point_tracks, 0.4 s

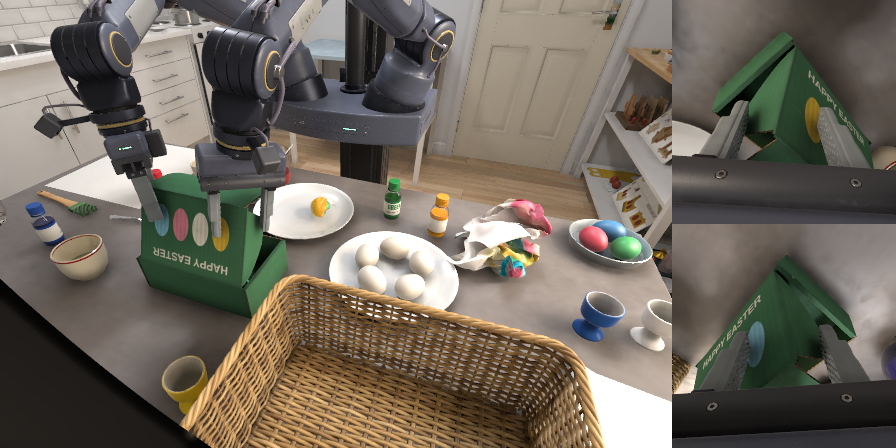R -296 -31 559, 11 88 47, -42 -39 82, 60. L -142 1 514, -16 82 55, -89 11 -44, 60. Base. Camera 454, -1 -81 -59
0: (124.0, 130.2, 0.502)
1: (152.9, 213.1, 0.526)
2: (153.5, 196.1, 0.591)
10: (240.9, 148.1, 0.448)
11: (212.0, 226.8, 0.496)
12: (266.3, 220.6, 0.531)
base: (0.000, 0.000, 0.000)

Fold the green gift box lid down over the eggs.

0: (134.1, 152.6, 0.527)
1: (166.6, 228.7, 0.560)
2: (165.4, 208.6, 0.623)
10: (246.7, 173.4, 0.474)
11: (223.6, 243.5, 0.531)
12: (273.6, 233.8, 0.564)
